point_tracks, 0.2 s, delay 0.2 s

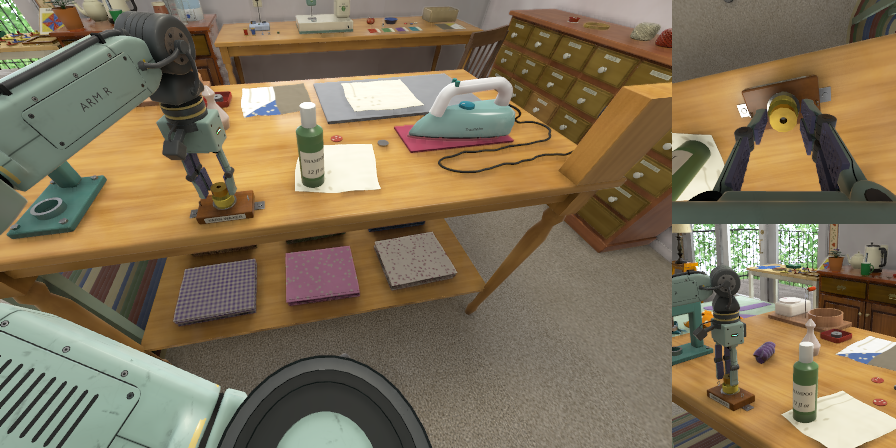R -244 -79 536, 0 68 74, -100 -2 1, 43. Base. Camera 414, 0 -67 -74
0: (193.2, 129.7, 0.447)
1: (231.7, 184.8, 0.535)
2: (201.3, 184.3, 0.536)
base: (0.000, 0.000, 0.000)

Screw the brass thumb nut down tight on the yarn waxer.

0: (193.2, 129.7, 0.447)
1: (229.3, 177.3, 0.552)
2: (202.9, 192.5, 0.519)
